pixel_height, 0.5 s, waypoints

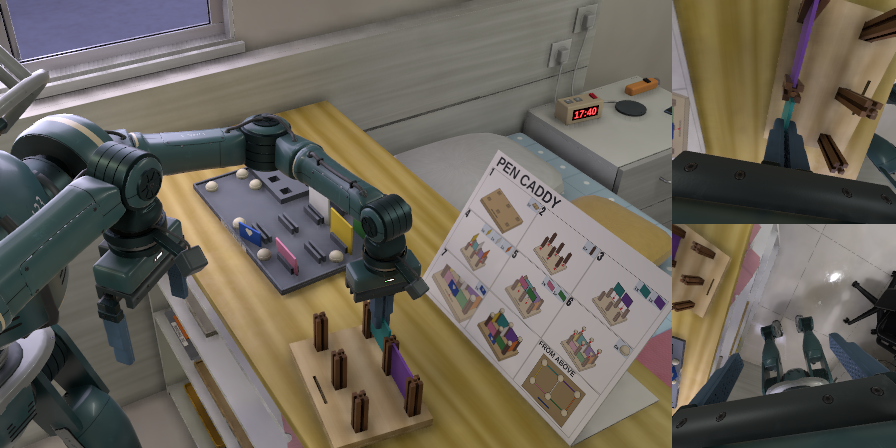R -217 648 663, 0 100 0, -37 0 -93, 110. L 79 885 908, 0 100 1, -94 0 -34, 3. Base. Camera 980, 0 60 80, 100 -1 0

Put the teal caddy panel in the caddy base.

R152319332 L379327075500500500497 B500500500
